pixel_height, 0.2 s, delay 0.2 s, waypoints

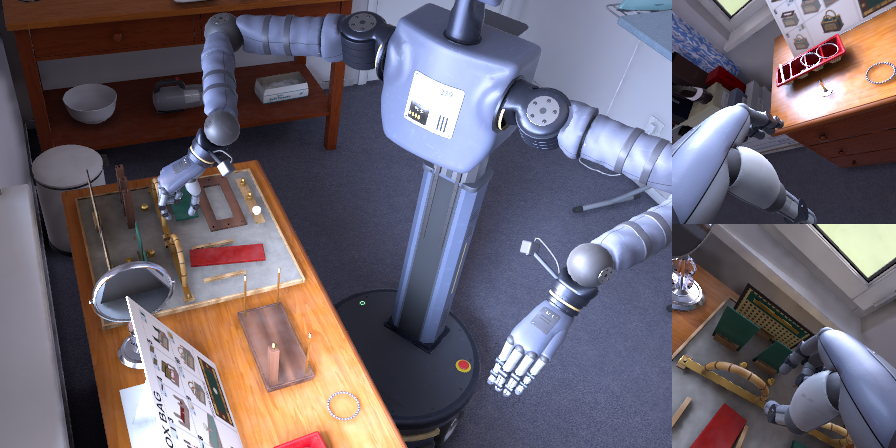R -251 1037 1163, 1 100 0, -93 1 -37, 21, tips 15 22 124, 15 72 126, 7 44 74, -10 40 66, -21 39 60. L 408 979 758, 0 100 0, 73 0 68, 96, tips 15 12 123, 21 -106 124, 4 -106 125, -13 -107 122, -28 -104 102. Base. Camera 1202, 6 67 74, 100 -9 0

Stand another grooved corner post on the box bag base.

R151190161500500499499t500500500i500500500m500500500r500500499l500501499 L514362223 B500500500
